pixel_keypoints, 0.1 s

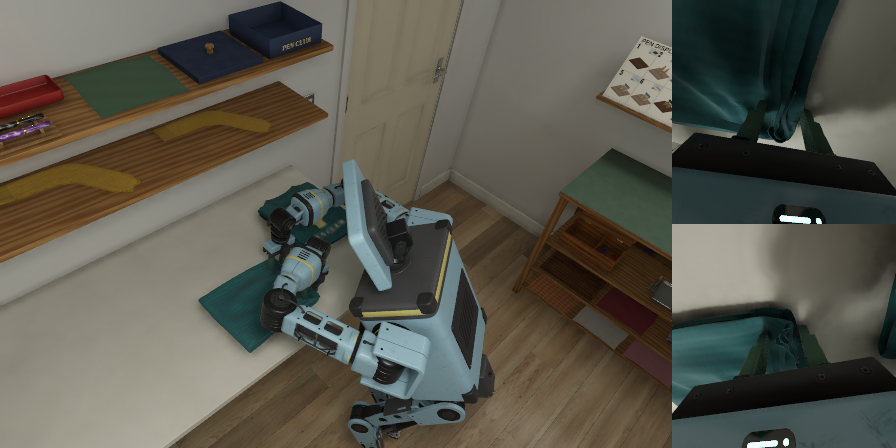R -223 147 1885, -18 77 61, 69 -34 64, 41. L -95 241 1804, -17 76 62, 70 -35 62, 48. Base. Camera 1456, 8 -71 -70

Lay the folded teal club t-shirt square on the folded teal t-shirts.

R443522501434562503445555499 L476564501477595499466605502 B500500500
